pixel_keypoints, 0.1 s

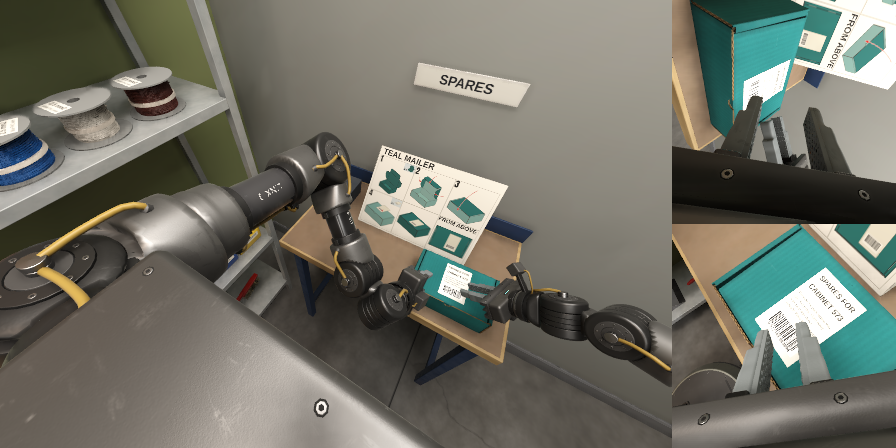R 367 182 680, -40 0 92, 82 -44 36, 23. L 228 152 645, 66 -6 74, 29 -90 -33, 40. Base. Camera 771, 0 -64 -77

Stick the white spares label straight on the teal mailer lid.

R703615426642604434655587442 L564604499590571499581599499 B500500500
